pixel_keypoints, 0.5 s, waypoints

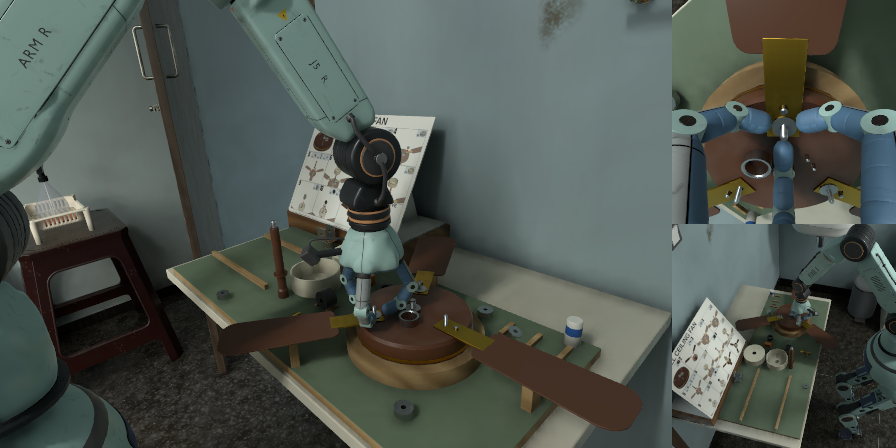R 60 141 644, 8 94 34, 35 -35 87, 25, tips 0 -21 133, 18 10 133, -17 9 133. Base. Camera 1198, -8 -93 -35

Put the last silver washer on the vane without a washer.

R533499483531621480540597487t500499500i501501500m499501500 B501501500
